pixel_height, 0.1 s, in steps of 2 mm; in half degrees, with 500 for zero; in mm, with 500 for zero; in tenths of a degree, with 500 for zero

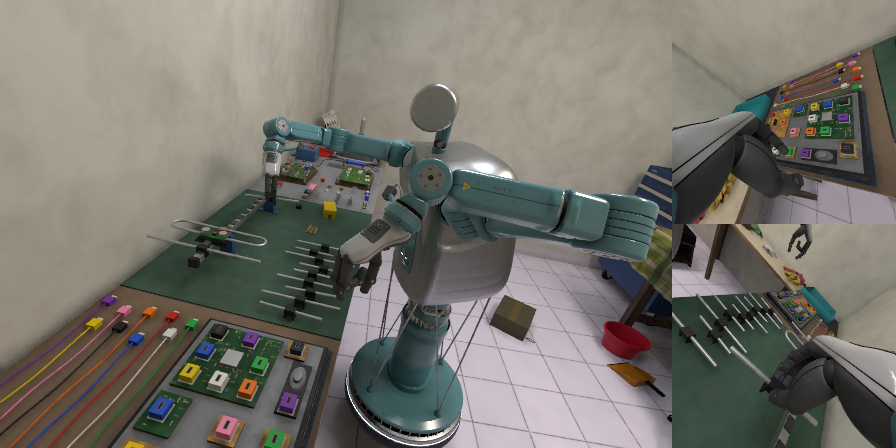R -151 436 1052, 0 100 0, -2 0 -100, 12, tips 15 33 124, 24 61 125, 7 61 125. L 80 360 488, 0 100 0, 84 0 55, 21, tips 15 -22 124, 15 -72 125, 7 -43 74. Base. Camera 1376, 6 44 90, 99 -14 0

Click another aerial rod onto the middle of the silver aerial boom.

R261191466501512500488t503520493i498490497m499490495 L352290508500500500499t500500500i500500500m500500499 B500500500
